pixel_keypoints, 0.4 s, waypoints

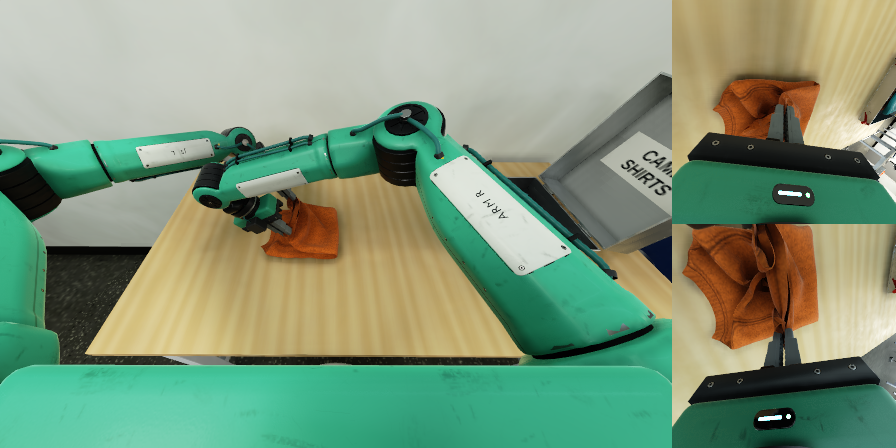R -137 19 606, 50 46 73, 86 -31 -40, 4. L -142 -85 695, 50 56 66, 87 -32 -38, 3. Base. Head 0 50. Camera 579, 0 -64 -77

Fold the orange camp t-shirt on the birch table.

R407497573441526556445523561 L419438562452471548445477554 B500500500
